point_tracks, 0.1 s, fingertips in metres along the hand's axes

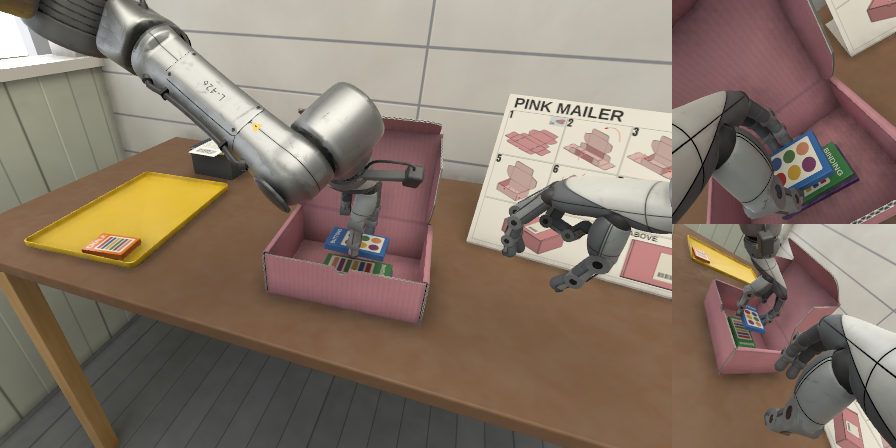R 241 46 435, -18 71 68, -54 -65 53, 44, tips 14 21 134, 26 81 135, 7 81 136, -11 43 71. L 40 23 583, -4 85 52, -26 49 -83, 50, tips 13 -16 134, 26 -82 136, 7 -83 135, -11 -47 60. Base. Camera 411, 3 -85 -52
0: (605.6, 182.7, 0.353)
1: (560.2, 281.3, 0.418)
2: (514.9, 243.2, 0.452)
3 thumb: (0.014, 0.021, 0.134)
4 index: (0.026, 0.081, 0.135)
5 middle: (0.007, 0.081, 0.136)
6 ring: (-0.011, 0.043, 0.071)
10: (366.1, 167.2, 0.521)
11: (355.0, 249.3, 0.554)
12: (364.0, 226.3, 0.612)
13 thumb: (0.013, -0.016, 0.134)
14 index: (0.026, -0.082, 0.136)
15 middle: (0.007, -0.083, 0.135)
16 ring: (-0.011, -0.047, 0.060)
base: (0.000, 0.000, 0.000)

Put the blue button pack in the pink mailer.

0: (606.1, 182.7, 0.353)
1: (560.5, 281.4, 0.418)
2: (515.2, 243.2, 0.452)
4 index: (0.027, 0.081, 0.136)
5 middle: (0.007, 0.082, 0.135)
10: (363.6, 185.5, 0.538)
11: (354.7, 261.1, 0.579)
12: (361.8, 242.2, 0.624)
13 thumb: (0.015, -0.036, 0.131)
14 index: (0.025, -0.072, 0.133)
15 middle: (0.007, -0.074, 0.133)
